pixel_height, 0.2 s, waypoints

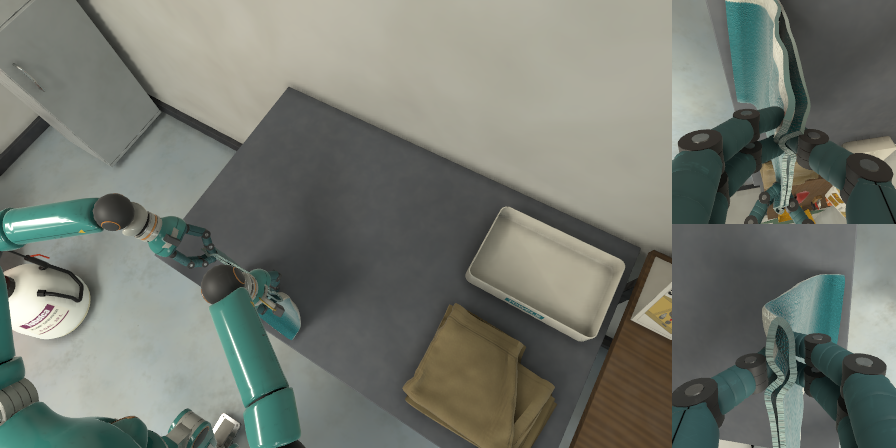R -237 924 229, 12 98 18, -53 21 -82, 0, tips 0 -9 146, 12 4 147, -12 4 147. L -391 917 324, 49 87 -9, 52 -21 83, 0, tips 0 7 146, 12 -7 147, -12 -5 147. Base. Camera 1170, -9 92 39, 99 10 0

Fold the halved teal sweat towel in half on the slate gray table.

R268294256498500501500t500531480i500476487m500474485 L205254264498500501500t500469479i500526485m500525485 B500500500
